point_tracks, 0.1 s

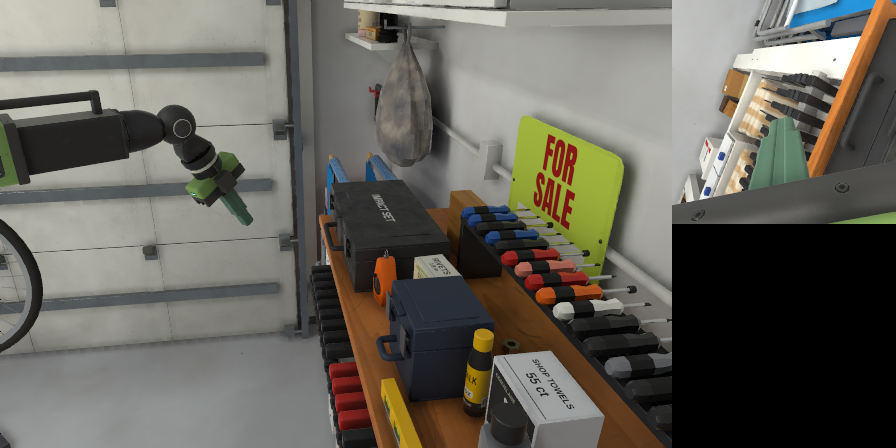R -197 -12 1113, 39 67 63, 57 -71 40, 0. Camera 565, -1 -91 -40
0: (214.3, 177.3, 1.038)
1: (241.3, 220.8, 1.109)
2: (247.2, 214.2, 1.117)

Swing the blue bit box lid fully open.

0: (227.1, 184.0, 0.982)
1: (259.2, 226.8, 1.054)
2: (266.8, 220.4, 1.055)
